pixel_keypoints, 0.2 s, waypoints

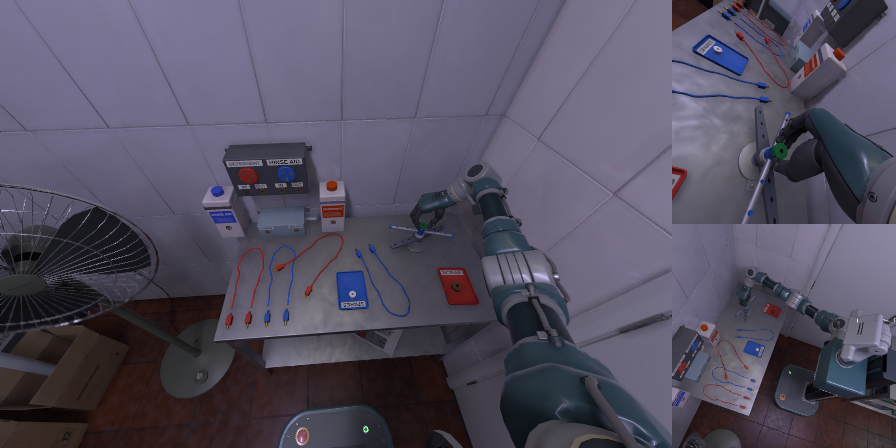R 299 1 770, 0 67 74, -98 -14 13, 19, tips 15 29 125, 23 63 125, 6 63 125, -10 43 56, -22 42 51. Base. Camera 678, 0 -67 -74

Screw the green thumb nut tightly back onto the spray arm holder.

R597460506589501505582500503t501513497i500495499m500494498r500500500l500500500 B500500500
